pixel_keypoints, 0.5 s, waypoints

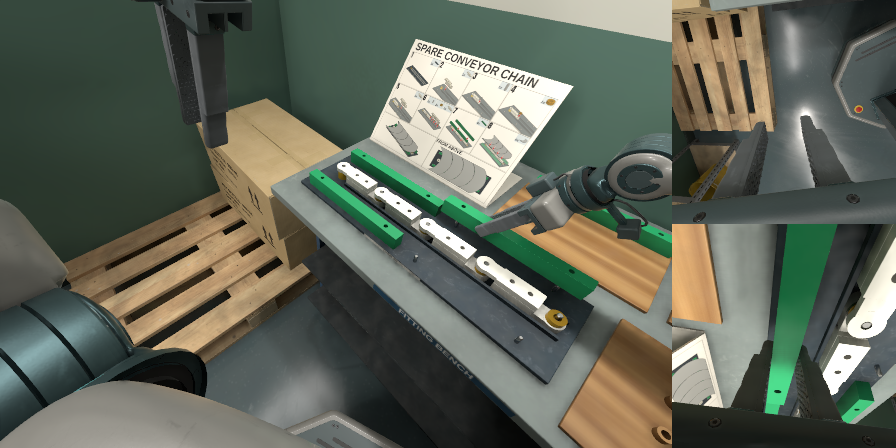R 319 4 600, -33 30 90, -76 49 -44, 25. L -154 -117 333, -21 62 76, 68 65 -34, 40. Base. Head 26 48. Camera 512, 0 -67 -74

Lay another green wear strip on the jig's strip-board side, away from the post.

R705476504652502494647508512 L349163500 B500500500
